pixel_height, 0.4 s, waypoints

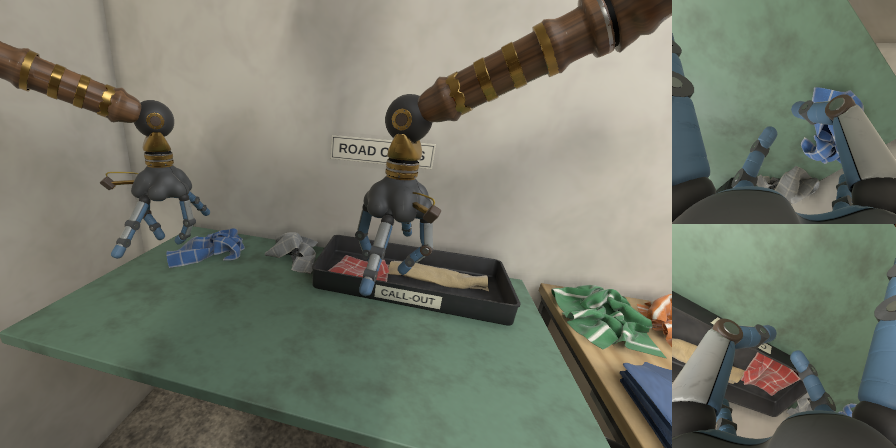R 128 316 609, 0 100 0, -91 0 42, 36, tips 0 -28 179, 146 0 158, 0 27 179, -146 0 157. L -402 359 778, 0 100 0, -96 0 30, 36, tips 0 28 179, 146 0 158, 0 -28 179, -146 0 157. Base. Camera 485, 2 36 93, 100 -6 0

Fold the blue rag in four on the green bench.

R389262169500500500501t500500500i500500500m500499500r500500500 L173238083500506500501t500500500i500500500m500499500r500500500 B500500500
